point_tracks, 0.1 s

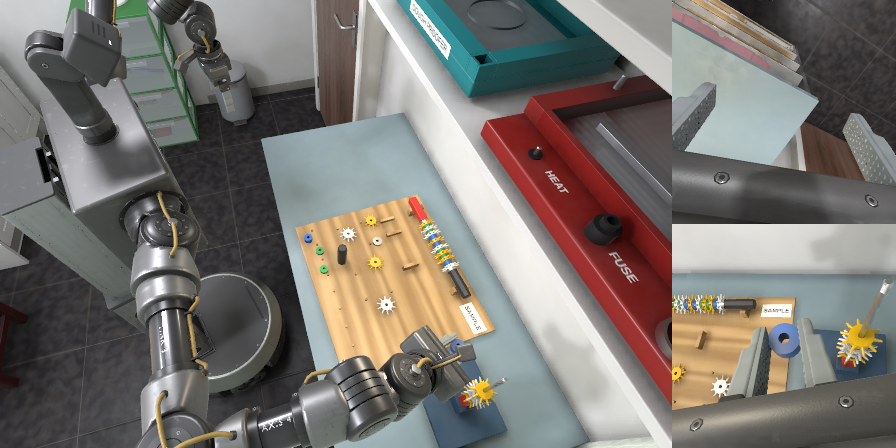R 230 231 698, 67 -4 74, 55 70 -46, 25. L -327 -366 1056, -1 55 83, -54 -71 46, 110. Base. Camera 1017, 1 -55 -83
0: (426.0, 366.2, 0.608)
1: (448.7, 335.6, 0.708)
2: (465.1, 355.7, 0.688)
10: (209.2, 56.3, 0.956)
11: (212.0, 83.1, 1.086)
12: (230.0, 108.0, 1.026)
base: (0.000, 0.000, 0.000)

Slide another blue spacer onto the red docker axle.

0: (451.3, 376.5, 0.578)
1: (481.4, 354.0, 0.666)
2: (488.6, 364.4, 0.657)
10: (209.3, 56.2, 0.956)
11: (212.1, 83.1, 1.086)
12: (230.1, 107.9, 1.026)
